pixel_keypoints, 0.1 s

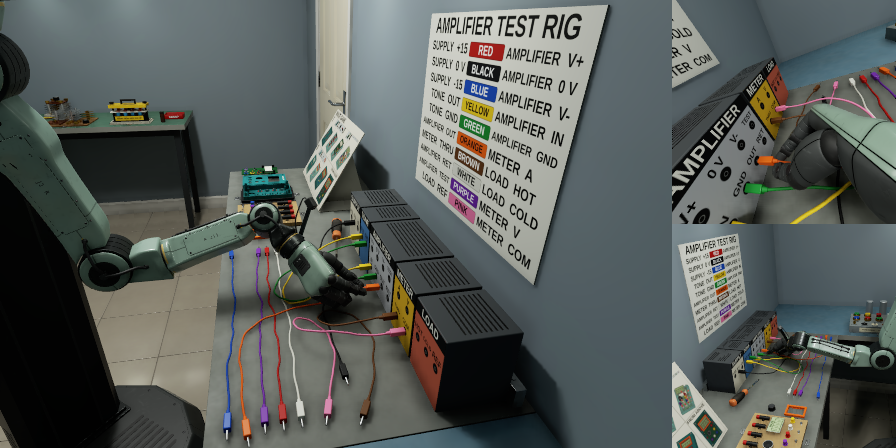R 51 146 918, 80 44 41, 12 54 -83, 0, tips 19 41 148, 22 63 150, 8 52 90, -13 48 80. Base. Camera 576, 1 -90 -44

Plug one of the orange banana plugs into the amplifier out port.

R478564500521590503522602497t500504500i499499500m500500500r500500500 B500500500
